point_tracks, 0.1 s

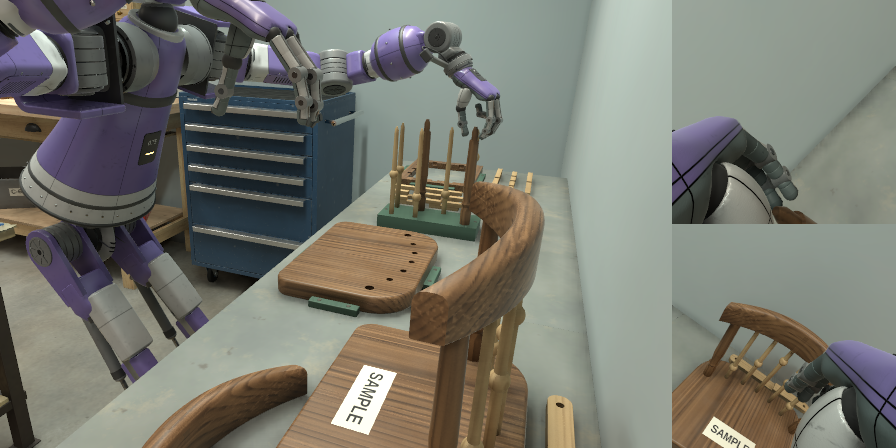R -80 -129 574, -2 94 34, 93 14 -33, 96, tips 15 -12 123, 21 106 124, 4 106 125, -13 107 122. L 310 -206 1147, -3 94 35, -81 -22 54, 26, tips 15 -26 124, 23 -67 125, 6 -67 125, -10 -40 66. Base. Camera 448, 2 -94 -35
0: (260.8, -9.7, 0.533)
1: (219.1, 104.5, 0.593)
2: (311.5, 111.5, 0.555)
3: (0.015, -0.012, 0.123)
4: (0.021, 0.106, 0.124)
5: (0.004, 0.106, 0.125)
6: (-0.013, 0.107, 0.122)
10: (480.5, 75.1, 1.105)
11: (463.9, 129.5, 1.159)
12: (483.7, 132.2, 1.134)
13: (0.015, -0.026, 0.124)
14: (0.023, -0.067, 0.125)
15: (0.006, -0.067, 0.125)
16: (-0.010, -0.040, 0.066)
base: (0.000, 0.000, 0.000)

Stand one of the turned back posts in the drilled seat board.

0: (260.7, -9.7, 0.533)
1: (219.0, 104.5, 0.593)
2: (311.4, 111.5, 0.555)
10: (480.2, 77.5, 1.107)
11: (463.6, 131.8, 1.161)
12: (483.5, 134.5, 1.136)
14: (0.023, -0.068, 0.125)
